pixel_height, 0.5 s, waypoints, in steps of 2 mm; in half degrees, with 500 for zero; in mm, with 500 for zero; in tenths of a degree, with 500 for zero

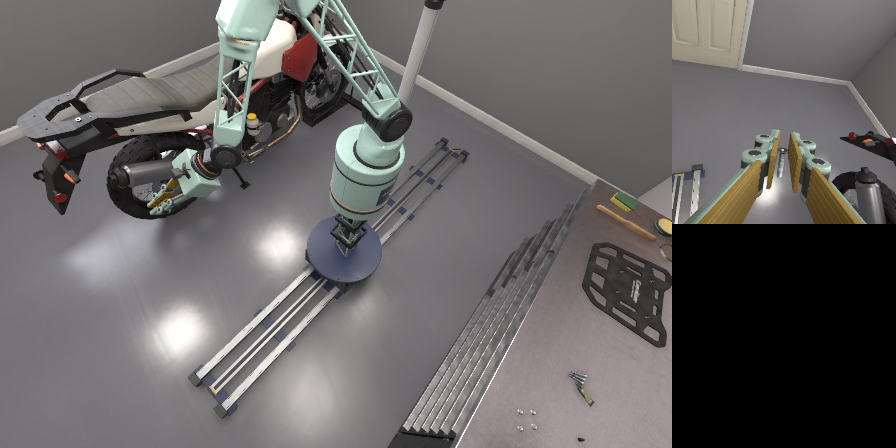R -495 892 589, -74 65 -19, -45 -26 85, 14. Base. Camera 2066, 8 85 53, 100 -10 0

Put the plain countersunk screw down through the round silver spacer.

R127175584493534511486 B500500500
